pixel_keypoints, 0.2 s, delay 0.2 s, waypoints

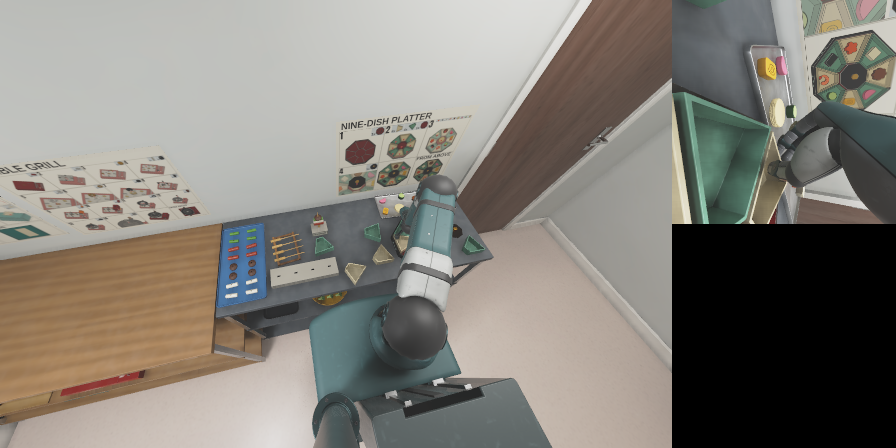R 384 -27 1157, 57 26 78, -28 -83 48, 8, tips 15 35 124, 21 57 125, 3 59 125. Base. Camera 985, 0 -56 -83

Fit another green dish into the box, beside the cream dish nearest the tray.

R565479495575495492572484499t500495500i500506500m500505500 B500500500
